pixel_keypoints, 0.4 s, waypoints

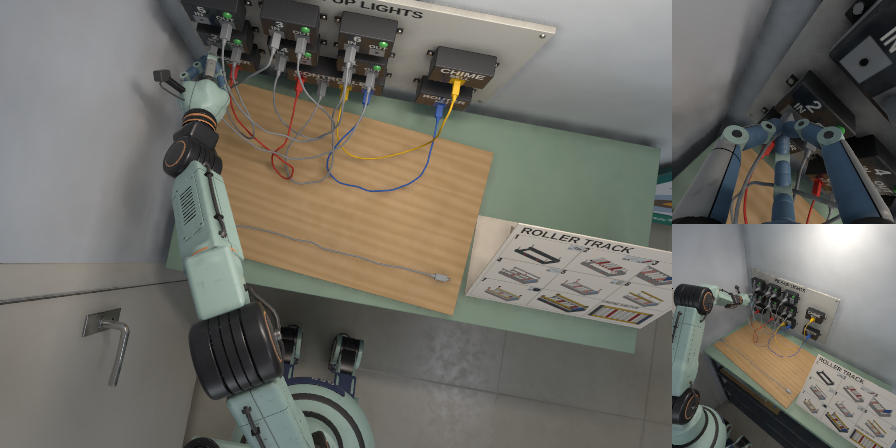R -246 -316 956, -2 -86 51, 99 -7 -8, 4, tips 0 -10 147, 5 3 144, -13 5 147. Base. Camera 2015, 2 -8 -100

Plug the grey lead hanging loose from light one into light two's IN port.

R369318503372251502380249502t500507497i498498499m509497496 B500500500
